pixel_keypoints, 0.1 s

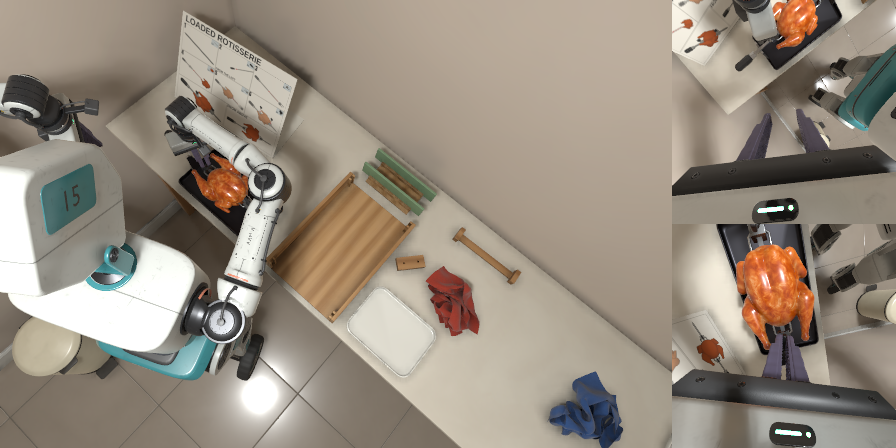R -400 -190 1256, -9 32 94, -89 40 -22, 7. L -574 -168 1000, -5 24 97, 36 91 -21, 46. Base. Camera 1286, 9 -32 -94

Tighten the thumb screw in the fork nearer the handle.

R359375500371404499365406500 L235361500 B500500500
